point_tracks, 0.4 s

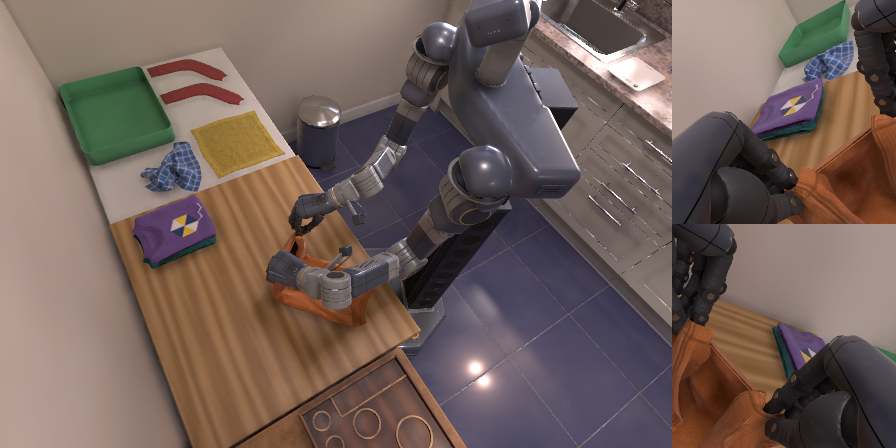R -100 20 1144, -38 63 68, -91 -13 -38, 0, tips 15 39 125, 22 52 126, 4 51 125, -12 47 122, -27 49 110. L -138 118 1075, -28 28 92, 78 62 5, 0, tips 15 -38 126, 22 -51 126, 4 -49 125, -12 -47 122, -28 -49 109. Base. Camera 1945, 10 -54 -84
0: (313.9, 201.2, 1.063)
1: (302.6, 230.5, 1.148)
2: (295.8, 229.6, 1.140)
3: (0.015, 0.039, 0.125)
4: (0.022, 0.052, 0.126)
5: (0.004, 0.051, 0.125)
6: (-0.012, 0.047, 0.122)
7: (-0.027, 0.049, 0.110)
10: (290.4, 259.2, 0.964)
11: (285.1, 270.6, 1.075)
12: (279.1, 265.9, 1.074)
13: (0.015, -0.038, 0.126)
14: (0.022, -0.051, 0.126)
15: (0.004, -0.049, 0.125)
16: (-0.012, -0.047, 0.122)
17: (-0.028, -0.049, 0.109)
base: (0.000, 0.000, 0.000)

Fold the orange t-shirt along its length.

0: (334.5, 208.3, 1.066)
1: (317.8, 236.4, 1.147)
2: (311.3, 235.1, 1.138)
3: (0.016, 0.056, 0.119)
4: (0.020, 0.041, 0.122)
5: (0.004, 0.046, 0.123)
6: (-0.012, 0.048, 0.122)
7: (-0.028, 0.050, 0.110)
10: (312.4, 269.1, 0.964)
11: (301.4, 276.9, 1.075)
12: (295.5, 272.1, 1.072)
13: (0.016, -0.059, 0.119)
14: (0.020, -0.038, 0.121)
15: (0.004, -0.045, 0.123)
